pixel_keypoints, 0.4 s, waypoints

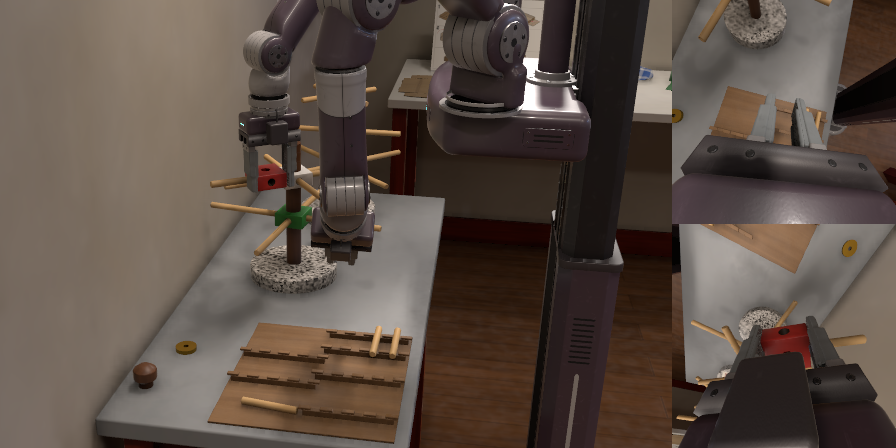R -114 -75 1509, -1 92 38, -90 16 -40, 57. L 9 50 1430, -1 42 91, 100 8 -3, 24. Base. Camera 763, 1 -93 -38

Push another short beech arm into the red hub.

R433335499454433493415435507 L534617524552651521525648525 B500500500
